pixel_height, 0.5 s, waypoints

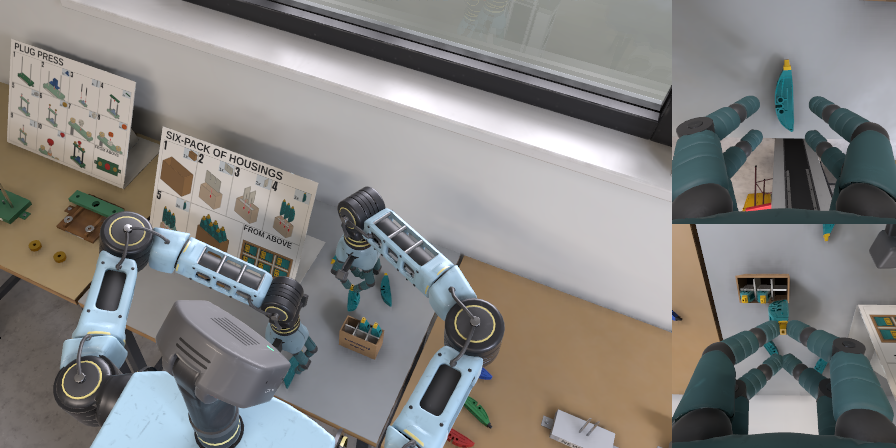R 64 1090 761, 0 100 -1, -91 0 41, 3, tips 18 -10 130, 19 9 131, -19 4 131, -19 -7 131. L -75 1229 651, 2 100 -2, 92 -3 -40, 43, tips 19 30 131, 19 -30 131, -19 -29 131, -19 29 131. Base. Camera 1290, 2 77 64, 100 -2 0

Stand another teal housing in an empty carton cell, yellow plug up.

R355279198500500499497t500507497i500487494m500487494r500511495 L289361043502492503501t500500500i500500500m500500500r500500500 B500500500
